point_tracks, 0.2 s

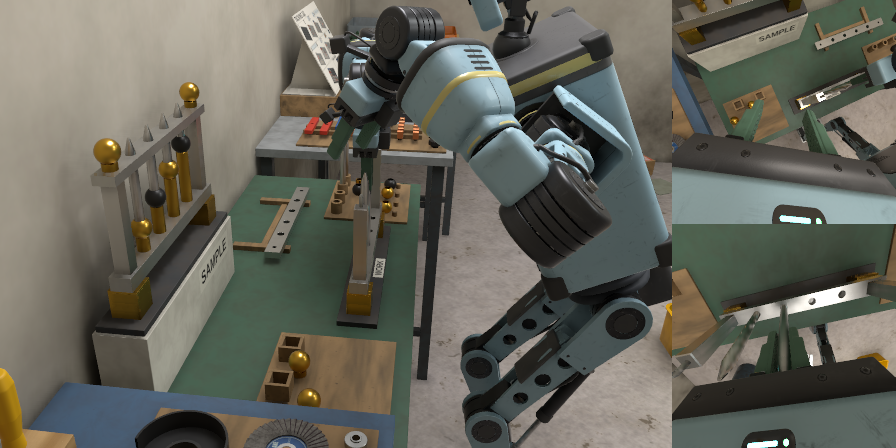R 64 -86 1308, 1 89 45, 14 -44 89, 16. L 21 -124 993, -37 62 69, 68 -32 66, 56. Base. Camera 718, 0 -90 -44
0: (366.7, 124.7, 1.254)
1: (365.3, 184.5, 1.292)
2: (366.9, 177.8, 1.324)
10: (381.0, 83.9, 0.910)
11: (364.7, 137.9, 1.018)
12: (332.1, 149.6, 0.968)
base: (0.000, 0.000, 0.000)

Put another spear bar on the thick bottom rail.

0: (366.6, 127.1, 1.257)
1: (365.6, 185.3, 1.301)
2: (366.5, 181.5, 1.319)
10: (381.1, 83.7, 0.911)
11: (364.8, 137.9, 1.018)
12: (332.1, 149.5, 0.968)
